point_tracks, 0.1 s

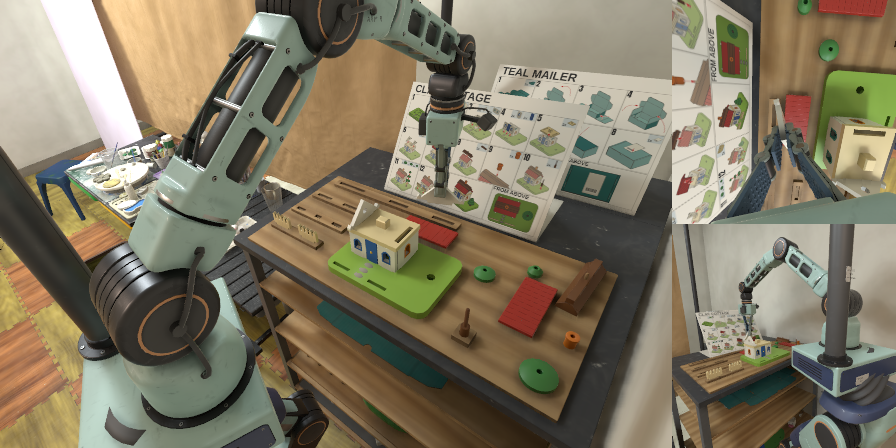R 236 -83 835, 11 78 61, -37 60 -70, 8. Base. Camera 598, -11 -79 -61
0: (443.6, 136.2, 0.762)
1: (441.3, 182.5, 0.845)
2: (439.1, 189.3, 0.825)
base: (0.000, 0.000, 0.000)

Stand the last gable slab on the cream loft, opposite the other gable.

0: (439.8, 133.0, 0.744)
1: (436.5, 181.8, 0.824)
2: (436.4, 186.7, 0.809)
